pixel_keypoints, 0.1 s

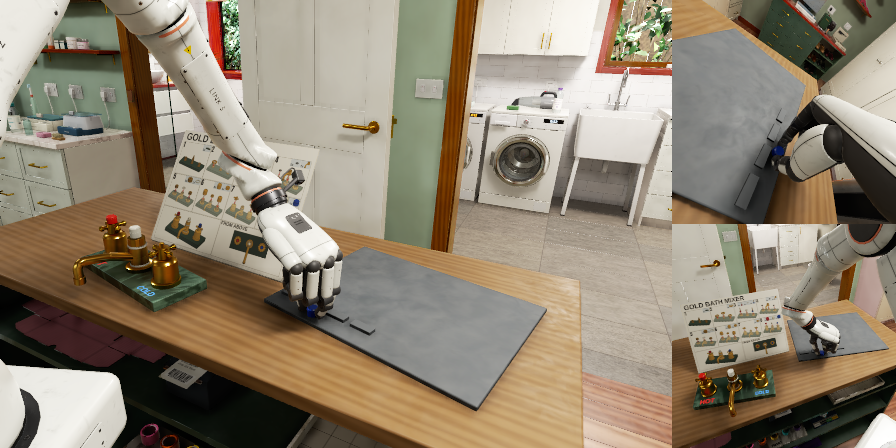R -43 150 806, -1 93 37, 78 24 -58, 6, tips 21 45 177, 23 83 178, 9 62 101, -14 57 90, -30 56 81. Base. Camera 464, 2 -93 -36

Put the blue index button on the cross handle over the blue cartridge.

R476531500472617498480623502t501511497i501491497m500500496r500500496l501500498 B500500500
